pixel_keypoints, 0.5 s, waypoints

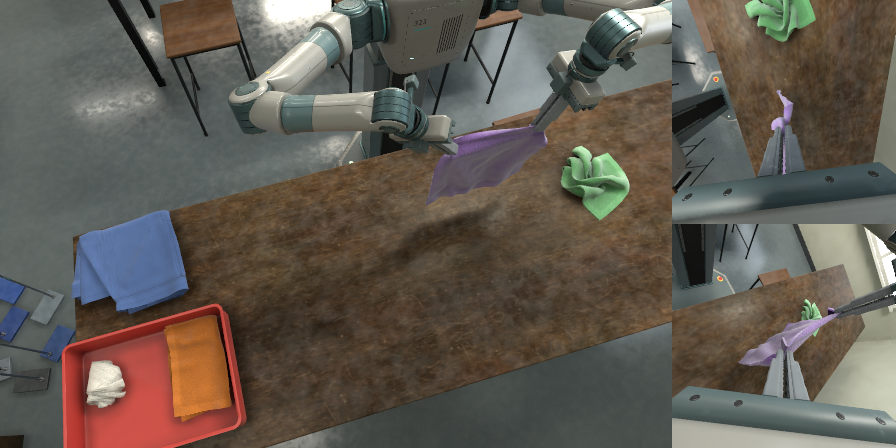R 271 -178 1029, 64 15 75, 74 13 -66, 4. L 489 -239 1042, -11 45 89, 27 87 -41, 5. Base. Camera 1238, -4 -40 -91

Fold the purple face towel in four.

R586365497607388497613389502 L733296500705354502703345500 B500500500
